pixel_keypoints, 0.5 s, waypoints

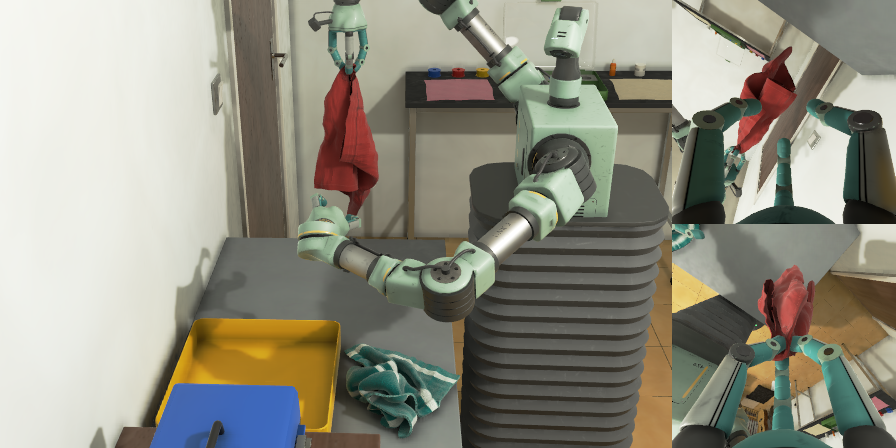R 29 -363 2021, 3 89 45, -7 -44 89, 4, tips 0 -5 146, 7 8 147, -13 5 146. L -10 -12 1908, 10 -20 98, -50 84 22, 59, tips 0 38 146, 32 -19 147, -32 -19 147. Base. Camera 1891, -2 -89 -45

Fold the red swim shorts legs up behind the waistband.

R510188501513271493511260508t500528479i467476467m535483471 L488505500485513501505464500t500500500i500500500m499500500 B500500500
